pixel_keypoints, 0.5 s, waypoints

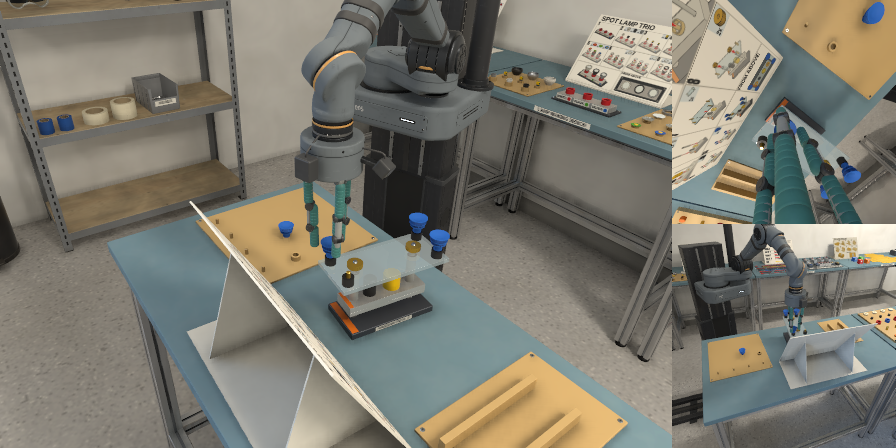R -10 29 912, -2 85 53, -35 -50 79, 41. Base. Camera 678, 2 -84 -54

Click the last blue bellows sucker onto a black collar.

R495418491501526489488497494 B500500500
